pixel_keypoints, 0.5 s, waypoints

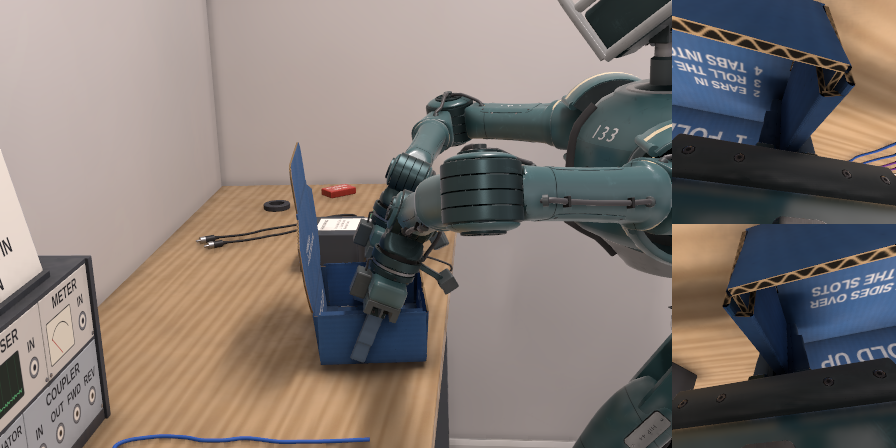R 41 111 1646, -36 90 26, -3 27 -96, 9. L 34 178 1425, -34 90 26, -2 27 -96, 9. Base. Camera 595, -5 -96 -28

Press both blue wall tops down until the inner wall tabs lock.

R564525504526610502526617505 L553573499523691501523680498 B500500500
